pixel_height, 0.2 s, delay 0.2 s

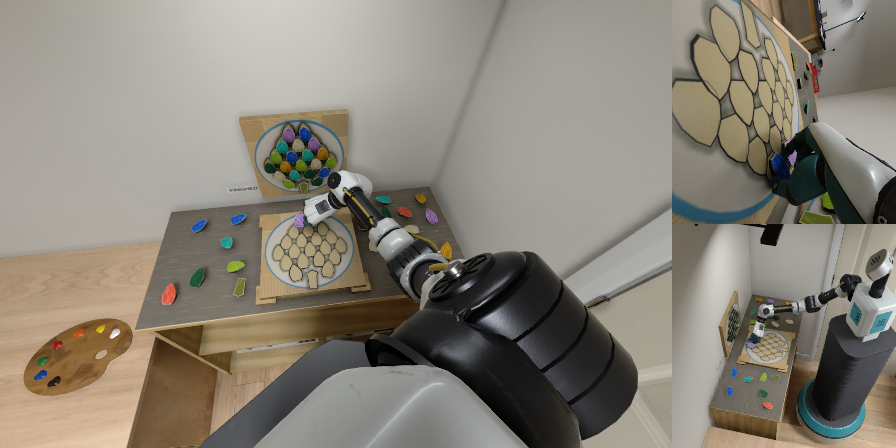R -78 709 572, -27 84 47, -85 2 -52, 15, tips 15 26 124, 15 68 125, 6 44 67, -10 42 60, -21 40 54. Base. Head -40 52. Camera 746, 0 79 61, 100 0 0

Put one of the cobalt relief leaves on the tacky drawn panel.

R313216048500500500508t500493500i500506500m500500501r500500501l500500500 B500500500 E500500
